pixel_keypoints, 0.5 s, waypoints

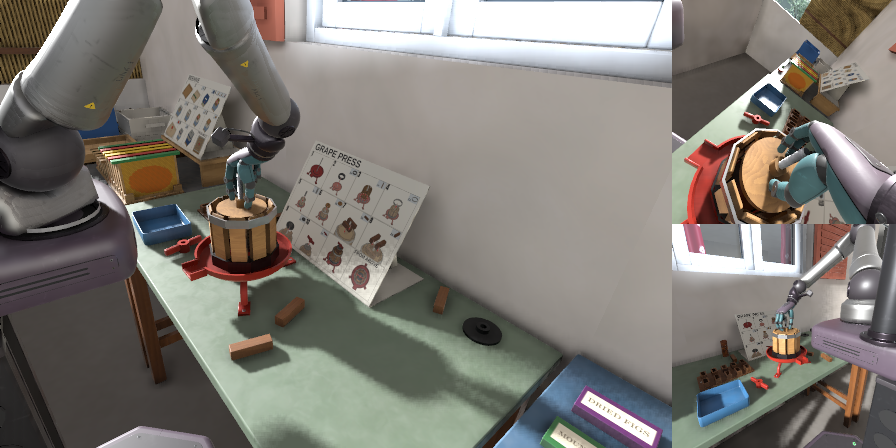R -210 -56 864, -11 88 45, -64 -41 65, 38, tips 15 19 124, 24 74 125, 5 72 125, -10 41 60, -22 41 53. Base. Camera 569, 5 -89 -46

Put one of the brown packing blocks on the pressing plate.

R403342469410431471398420468t500500500i500500500m501501500r500500504l501498505 B500500500
